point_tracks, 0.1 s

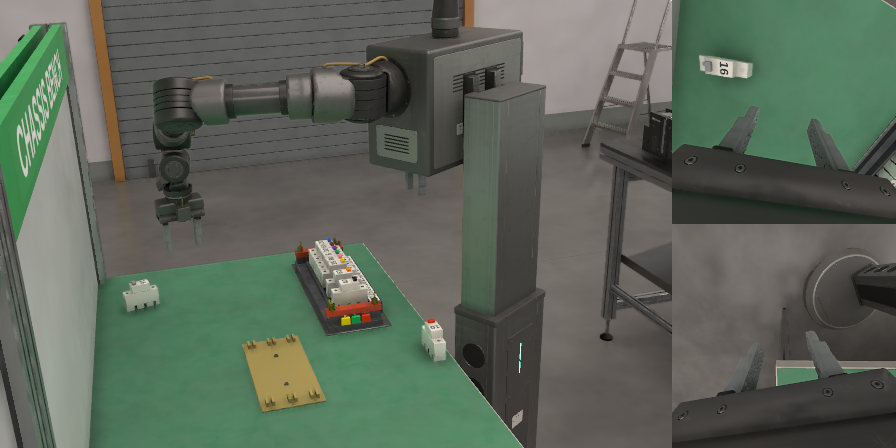R 232 -105 2335, 4 93 36, 47 30 -83, 54. L -379 48 1994, 2 91 41, 91 -19 37, 62. Base. Camera 895, -4 -93 -35
0: (414.4, 147.3, 2.293)
1: (407.8, 183.9, 2.366)
2: (421.8, 190.5, 2.305)
10: (177.7, 197.7, 1.945)
11: (198.7, 239.1, 2.009)
12: (166.3, 245.6, 1.979)
base: (0.000, 0.000, 0.000)

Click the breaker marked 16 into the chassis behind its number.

0: (414.3, 147.3, 2.293)
1: (407.7, 183.8, 2.366)
2: (421.7, 190.4, 2.305)
10: (148.7, 203.2, 1.942)
11: (170.1, 245.0, 2.005)
12: (137.5, 251.7, 1.972)
